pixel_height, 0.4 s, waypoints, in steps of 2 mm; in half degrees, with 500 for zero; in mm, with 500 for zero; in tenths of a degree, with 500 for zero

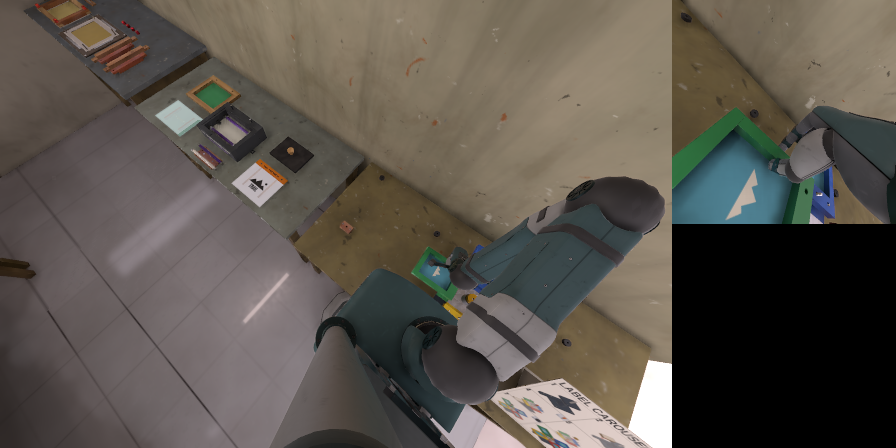R 441 875 181, 4 100 -5, 62 2 78, 4, tips 15 33 124, 16 60 125, 7 44 63. Base. Camera 1853, 0 93 36, 100 0 0

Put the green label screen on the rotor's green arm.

R447261488500500500496t503526490i504475489m500500500
